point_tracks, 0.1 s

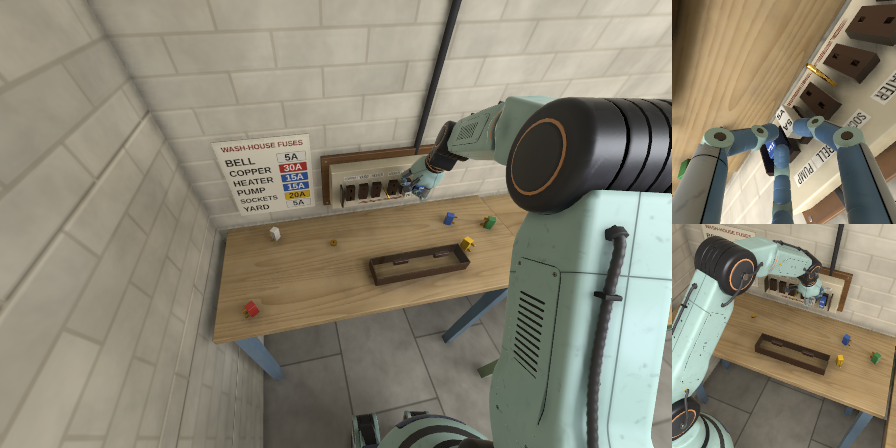R 253 -121 782, -7 26 96, -19 -95 24, 21, tips 0 -15 143, 19 9 145, -19 8 146. Base. Head -3 48. Camera 1535, 0 -67 -75
0: (429.1, 168.3, 0.667)
1: (414.3, 191.8, 0.777)
2: (410.9, 180.1, 0.787)
3: (0.000, -0.015, 0.143)
4: (0.019, 0.009, 0.145)
5: (-0.019, 0.008, 0.146)
base: (0.000, 0.000, 0.000)
head: (-0.044, 0.842)

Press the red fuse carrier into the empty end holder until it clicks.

0: (430.9, 172.7, 0.640)
1: (415.6, 199.8, 0.747)
2: (410.6, 182.9, 0.762)
3: (0.000, -0.028, 0.146)
4: (0.025, 0.014, 0.146)
5: (-0.026, 0.014, 0.147)
